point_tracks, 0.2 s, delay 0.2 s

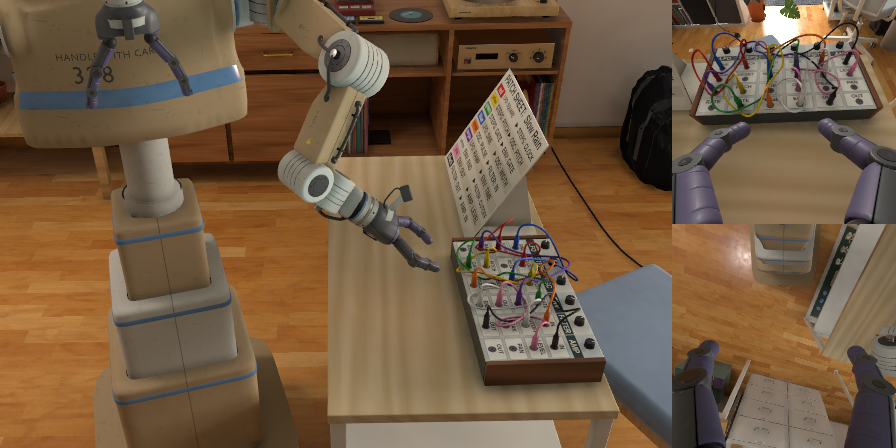R -311 -206 1181, 1 82 57, 96 -17 23, 126, tips 0 -74 146, 0 74 147. L 177 54 1396, 79 49 36, 3 56 -83, 66, tips 0 42 142, 0 -41 142. Base. Camera 1732, -2 -82 -57
0: (125.7, 18.5, 1.113)
1: (91.1, 98.9, 1.165)
2: (185.1, 86.7, 1.198)
3: (0.000, -0.074, 0.146)
4: (0.000, 0.074, 0.147)
10: (379.9, 220.4, 1.352)
11: (432.7, 266.0, 1.360)
12: (426.5, 238.4, 1.431)
13: (0.000, 0.042, 0.142)
14: (0.000, -0.041, 0.142)
base: (0.000, 0.000, 0.000)

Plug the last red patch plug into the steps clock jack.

done
